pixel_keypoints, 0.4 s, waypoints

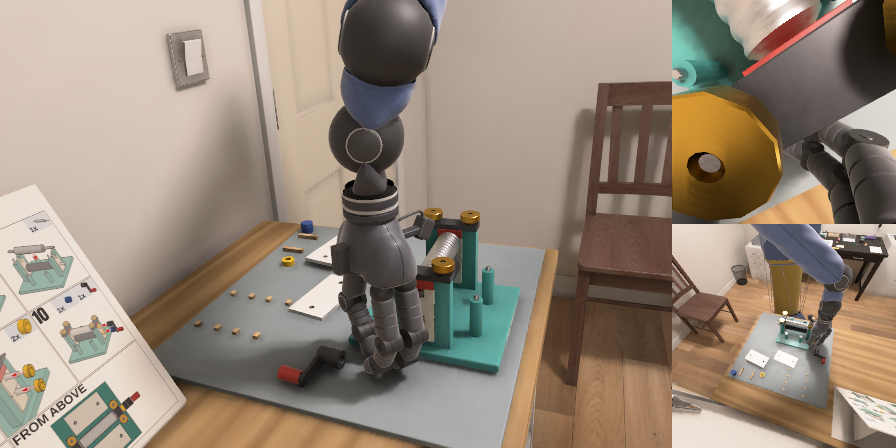R 52 153 657, 8 92 38, 50 30 -82, 7, tips 0 -18 176, 15 16 178, -15 8 177. Camera 429, -8 -92 -38

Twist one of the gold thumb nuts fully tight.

R529565481530693478539706486t500504498i500495498m500499500
